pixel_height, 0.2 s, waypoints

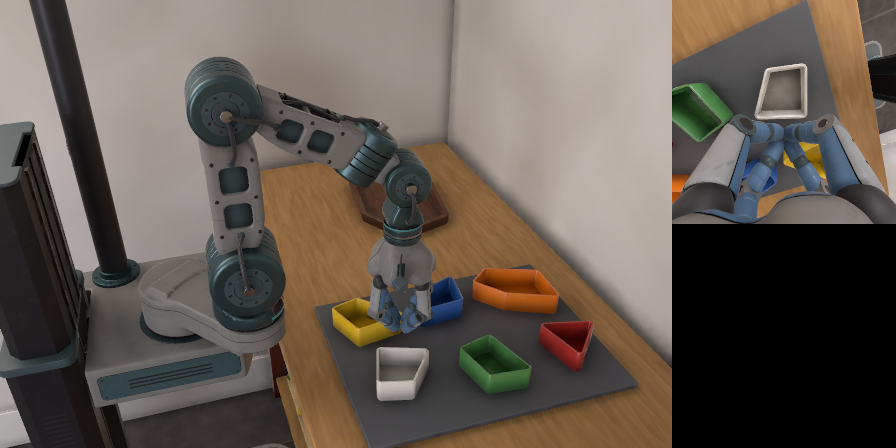R 79 734 885, -1 100 -5, -62 3 78, 7, tips 0 -13 154, 13 0 153, 0 13 153, -13 0 153. Base. Camera 834, -2 52 85, 100 4 0

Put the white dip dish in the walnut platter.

R399332086497497500515t500493503i507500505m500508505r492500505 B500500500
